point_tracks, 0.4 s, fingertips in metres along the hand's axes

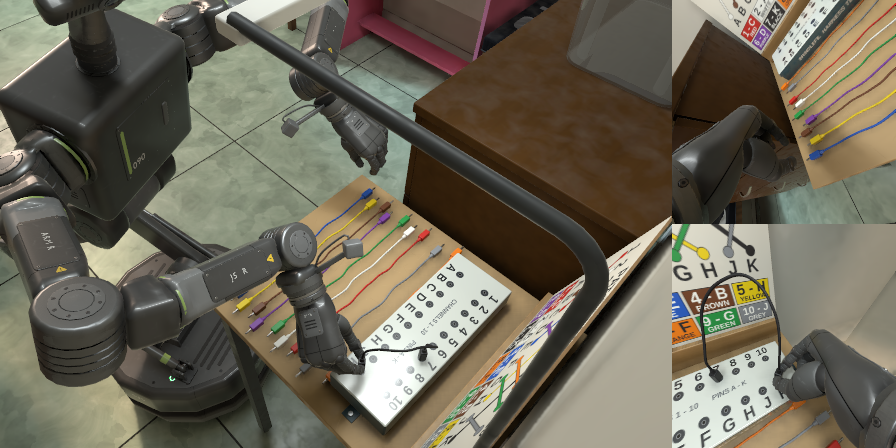R 36 219 864, 52 55 66, -4 78 -62, 0, tips 16 36 124, 16 59 126, 7 45 62, -10 43 56, -22 42 51. L 63 -119 1113, 17 44 88, -76 -51 40, 9, tips 15 -30 125, 16 -63 125, 6 -44 74, -10 -41 66, -21 -39 60. Base. Camera 900, 0 -62 -79
0: (316.8, 328.3, 0.785)
1: (357.5, 353.5, 0.870)
2: (357.3, 365.5, 0.857)
3 thumb: (0.016, 0.036, 0.124)
4 index: (0.016, 0.059, 0.126)
5 middle: (0.007, 0.045, 0.062)
6 ring: (-0.010, 0.043, 0.056)
7 little: (-0.022, 0.042, 0.051)
10: (357.7, 131.0, 1.007)
11: (359.9, 162.3, 1.119)
12: (370.8, 168.7, 1.107)
13 thumb: (0.015, -0.030, 0.125)
14 index: (0.016, -0.063, 0.125)
15 middle: (0.006, -0.044, 0.074)
16 ring: (-0.010, -0.041, 0.066)
17 little: (-0.021, -0.039, 0.060)
base: (0.000, 0.000, 0.000)

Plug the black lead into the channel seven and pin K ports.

0: (316.7, 331.4, 0.791)
1: (357.1, 356.3, 0.876)
2: (356.9, 367.9, 0.864)
3 thumb: (0.016, 0.045, 0.121)
4 index: (0.018, 0.048, 0.122)
5 middle: (0.006, 0.045, 0.062)
6 ring: (-0.011, 0.042, 0.056)
7 little: (-0.022, 0.042, 0.050)
10: (357.8, 131.0, 1.008)
11: (359.9, 162.3, 1.119)
12: (370.8, 168.7, 1.107)
13 thumb: (0.015, -0.031, 0.124)
14 index: (0.015, -0.064, 0.126)
